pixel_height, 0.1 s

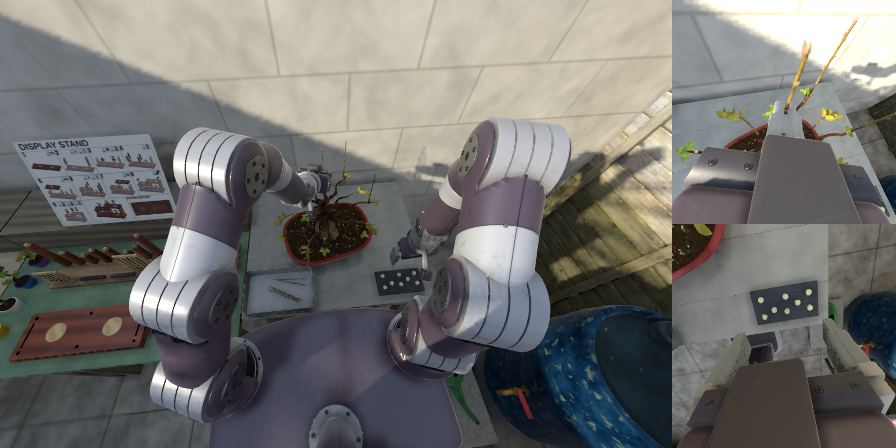R 225 680 328, 3 99 13, 99 -5 13, 94. L -42 560 564, 24 53 81, 96 -1 -28, 2. Base. Camera 889, 0 83 55, 100 0 0

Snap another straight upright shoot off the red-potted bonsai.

R409257209 L321173328499492484498 B500500500
